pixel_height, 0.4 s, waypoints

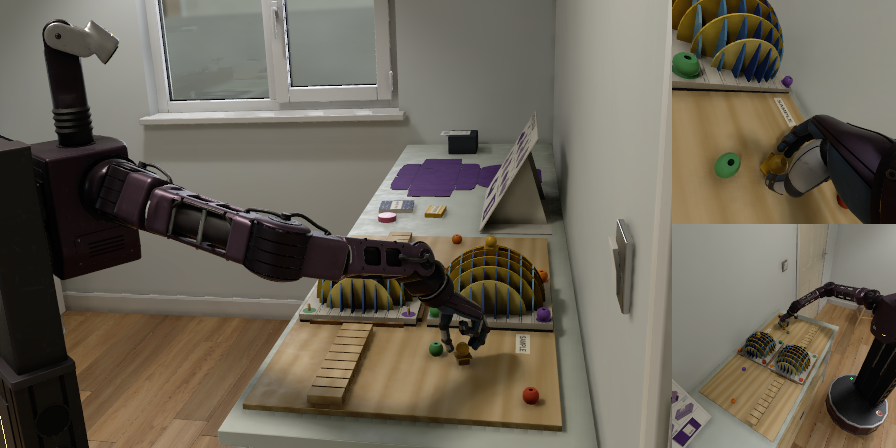R 188 634 1272, 0 100 0, 96 0 29, 31, tips 13 18 104, 18 61 105, 4 61 105, -8 32 49, -18 32 46. Base. Camera 683, -2 30 95, 100 6 0

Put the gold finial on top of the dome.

R461343048500500500488t500507500i500494500m500493500r500500500l500500500 B500500500
